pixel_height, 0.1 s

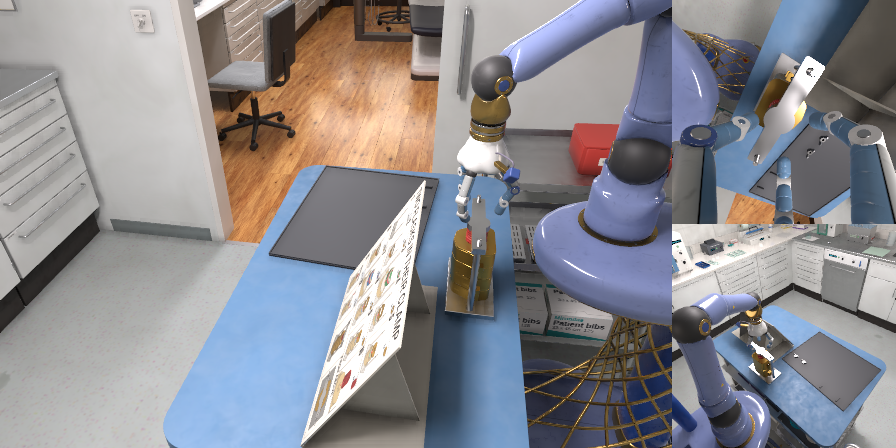R 248 565 855, 0 100 0, -98 0 22, 65, tips 0 -40 147, 35 20 146, -35 20 146. Base. Camera 779, -2 57 82, 100 4 0

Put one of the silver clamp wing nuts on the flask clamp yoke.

R476203217500500500499t500499500i500500500m500500500
